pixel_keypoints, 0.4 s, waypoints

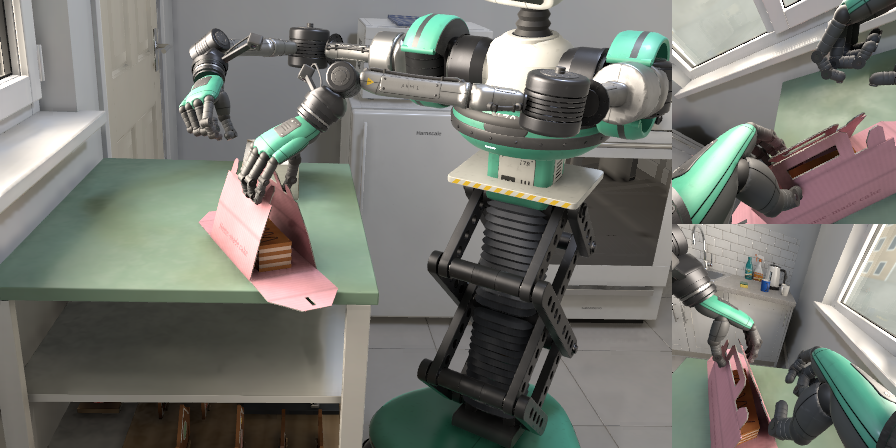R -201 -146 1269, 31 95 5, -28 14 -95, 13, tips 17 27 105, 17 68 106, 7 43 73, -10 40 65, -21 39 59. L -111 -60 1189, -13 85 52, 89 -13 44, 45, tips 17 -18 124, 21 -77 125, 4 -78 125, -13 -79 122, -29 -87 109. Base. Camera 506, 4 -93 -36

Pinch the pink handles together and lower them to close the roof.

R384291466412386450406383453t500502500i501495500m500500502r500500502l500500501 L440350500452444501414450499t500500500i500500500m500500500r500500500l500505500 B500500500
